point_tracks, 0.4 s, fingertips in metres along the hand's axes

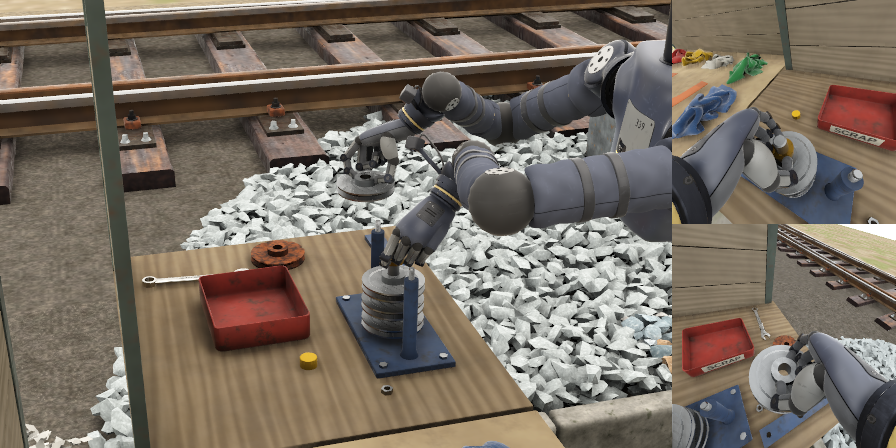R 57 -77 1881, -21 98 4, -86 -21 46, 21, tips 17 24 107, 17 74 108, 6 45 63, -10 43 56, -22 41 51. L 96 66 1719, -37 72 58, 50 -37 78, 18, tips 17 -24 107, 18 -68 109, 6 -45 63, -10 -43 56, -22 -42 51. Base. Camera 929, -1 -91 -42
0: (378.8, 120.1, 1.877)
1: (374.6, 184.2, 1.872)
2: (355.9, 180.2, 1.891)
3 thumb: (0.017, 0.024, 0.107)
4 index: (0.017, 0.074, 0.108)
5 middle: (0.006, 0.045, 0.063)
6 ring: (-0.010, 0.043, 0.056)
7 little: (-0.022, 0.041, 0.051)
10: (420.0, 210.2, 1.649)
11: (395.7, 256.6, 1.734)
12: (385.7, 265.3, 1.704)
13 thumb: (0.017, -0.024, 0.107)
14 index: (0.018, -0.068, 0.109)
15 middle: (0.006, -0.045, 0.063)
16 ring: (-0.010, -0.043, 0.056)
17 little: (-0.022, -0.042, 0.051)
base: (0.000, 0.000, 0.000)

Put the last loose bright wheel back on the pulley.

0: (379.7, 118.3, 1.875)
1: (371.9, 181.8, 1.874)
2: (359.9, 179.2, 1.886)
3 thumb: (0.021, 0.055, 0.089)
4 index: (0.024, 0.040, 0.087)
7 little: (-0.021, 0.041, 0.051)
10: (420.4, 222.5, 1.658)
11: (394.1, 269.7, 1.737)
12: (388.1, 275.1, 1.719)
13 thumb: (0.017, -0.031, 0.104)
14 index: (0.019, -0.059, 0.105)
17 little: (-0.021, -0.041, 0.051)
